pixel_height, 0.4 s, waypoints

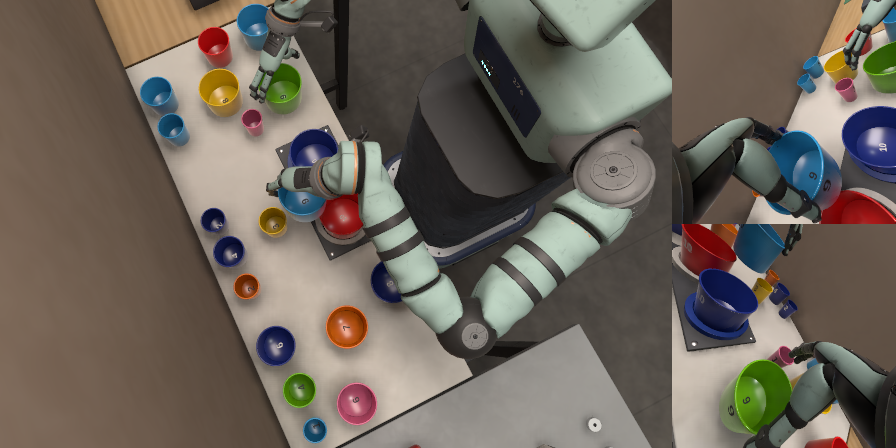R -130 958 524, 0 100 0, -60 0 -80, 81, tips 13 -21 98, 18 100 98, 4 100 99. L -72 880 261, 0 100 0, 100 0 -8, 81, tips 13 12 103, 18 -88 105, 3 -85 106. Base. Camera 1050, -1 98 22, 100 1 0

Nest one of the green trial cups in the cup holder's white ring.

R277077093t500500500i500500500m500500500 L310134163501507500490t500489502i500506502m500504500 B500500500
